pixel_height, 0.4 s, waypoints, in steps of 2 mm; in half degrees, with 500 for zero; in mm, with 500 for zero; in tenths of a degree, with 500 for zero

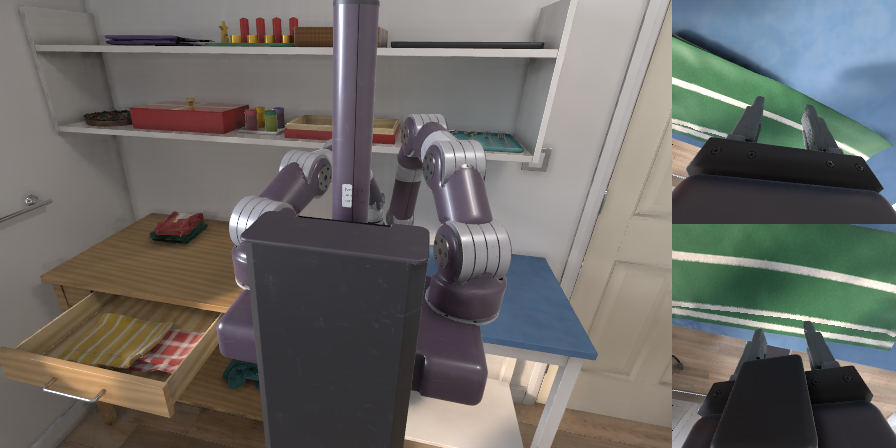R 175 633 972, -3 98 17, 98 -1 18, 55. L 129 639 1122, 4 99 15, 99 -6 15, 54. Base. Camera 1537, 0 42 91, 100 -1 0

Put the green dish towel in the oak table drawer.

R385278448496508502500 L373256445498504505504 B500500500
